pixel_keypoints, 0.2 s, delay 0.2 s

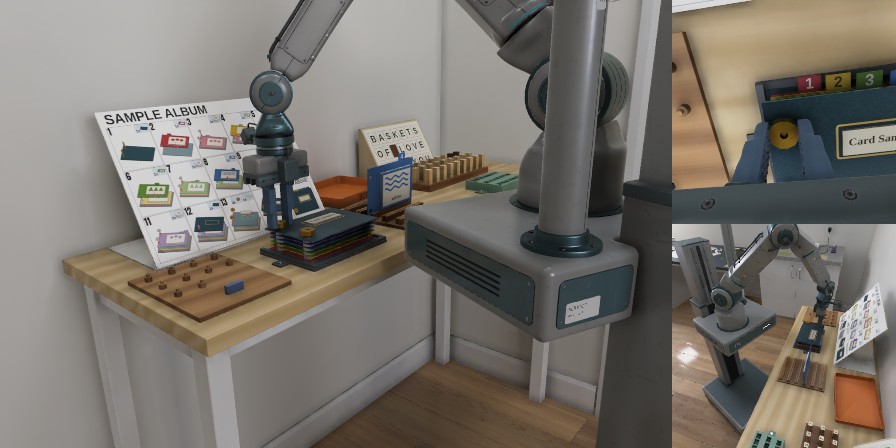R -101 -8 975, 4 95 30, 72 -23 66, 23. Base. Camera 338, -4 -96 -29

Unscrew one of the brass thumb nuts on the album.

R440394501445494507444489497 B500500500
